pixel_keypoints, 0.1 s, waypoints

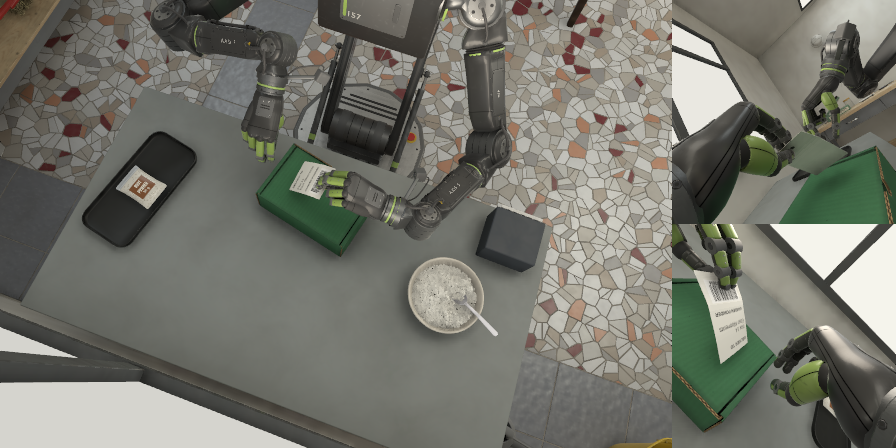R -148 -163 1091, -11 53 84, -23 81 -54, 15, tips 15 32 125, 24 61 126, 6 62 126, -10 40 66, -21 39 60. L -25 -85 1040, -85 -12 52, 43 42 80, 0, tips 15 -41 124, 23 -53 125, 6 -52 125, -10 -43 56, -22 -42 51. Base. Camera 1134, 4 -31 -95

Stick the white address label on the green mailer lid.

R432334500435385498431397502t500500500i500499500m500499500r500500500l501500500 L528447499483439502478431502t499493497i499504498m500504498r500501501l501501500 B500499500
